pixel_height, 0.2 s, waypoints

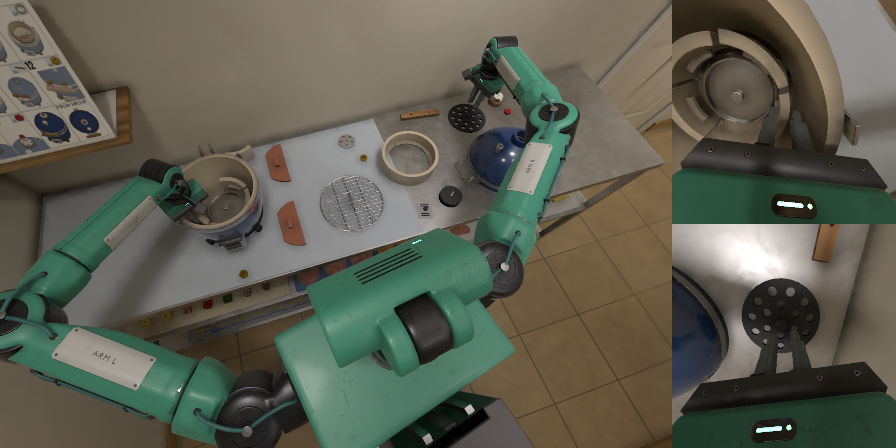R 497 863 878, -1 100 0, -48 -1 88, 19. L -410 825 403, 1 100 0, -70 0 -71, 19. Base. Camera 940, -1 91 41, 100 1 0

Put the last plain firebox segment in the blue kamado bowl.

R473101077 L197212129500500500500 B500500500
